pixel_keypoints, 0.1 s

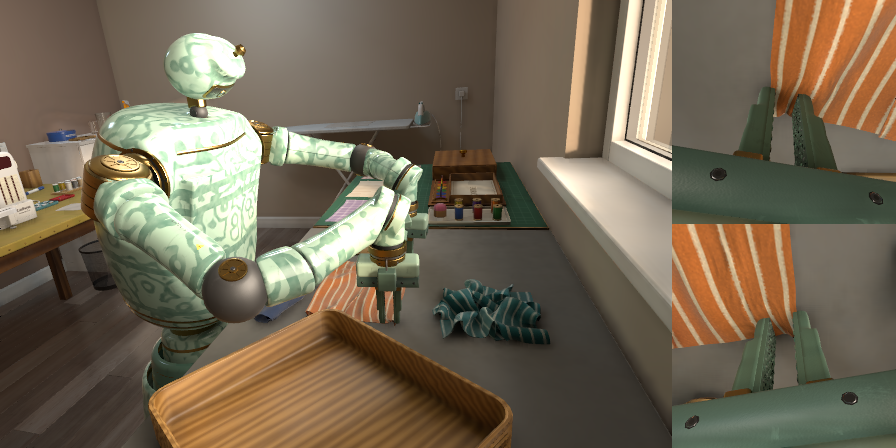R 102 174 824, 8 93 35, 98 -1 -18, 16. L 162 93 1043, 5 95 31, -95 -5 32, 16. Base. Camera 454, -8 -94 -33

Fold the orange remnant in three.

R549552502543636501559637502 L565487502558557500570558502 B500500500
